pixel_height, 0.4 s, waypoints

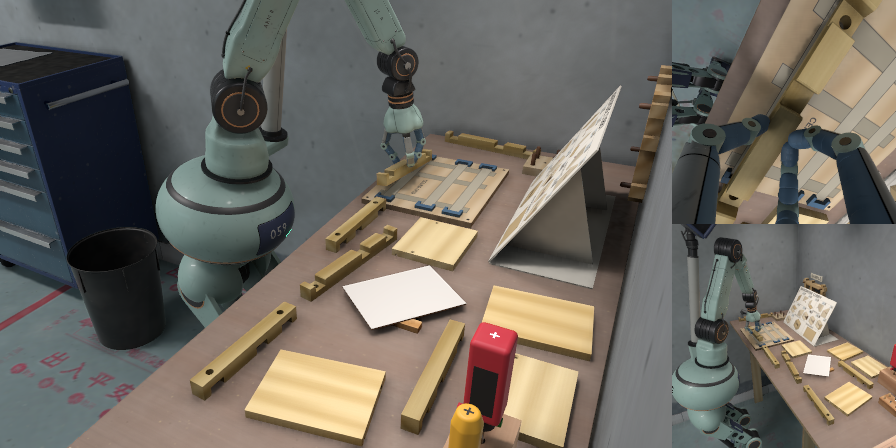R 165 556 1316, 13 99 4, 88 -9 -46, 17, tips 0 -24 147, 4 11 140, -7 11 141. Base. Camera 620, -1 48 87, 100 2 0

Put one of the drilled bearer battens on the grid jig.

R408160064503499496485t500526488i491485490m513485490 B500500500
